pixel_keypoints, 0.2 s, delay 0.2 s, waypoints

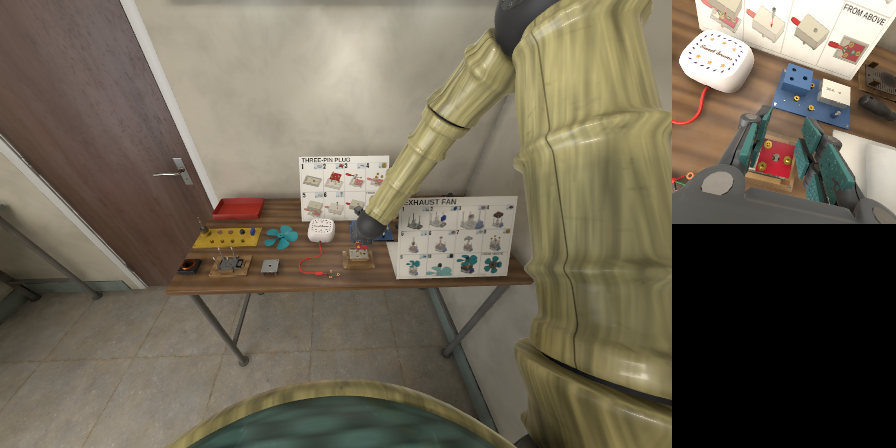R 97 45 860, -2 20 98, 100 -3 3, 41. Camera 709, 0 -75 -66

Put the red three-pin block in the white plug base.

R529512509517520507530520507
